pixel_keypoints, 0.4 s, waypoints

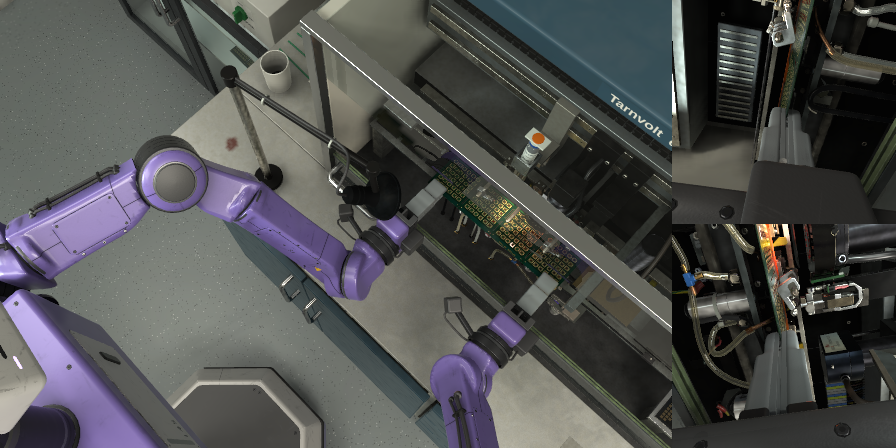R 336 96 1058, 69 -69 21, -5 -34 -94, 0. L 169 -57 1121, 71 -67 21, 5 34 94, 0. Camera 1173, -6 -33 -94

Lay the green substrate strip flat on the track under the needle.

R661665501708588501711584501 L551518501598449501600442501
